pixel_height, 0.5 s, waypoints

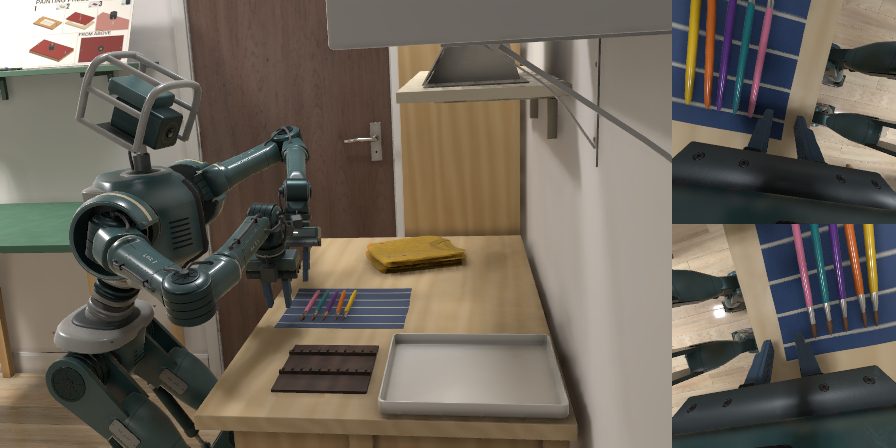R -157 543 1556, 5 96 26, 98 -1 -18, 30. L -126 546 1735, -5 96 -26, -98 0 17, 30. Base. Camera 591, -1 24 97, 100 6 0

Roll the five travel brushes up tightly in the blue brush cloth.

R280315012500500500500 L298288013500500500500 B500500500
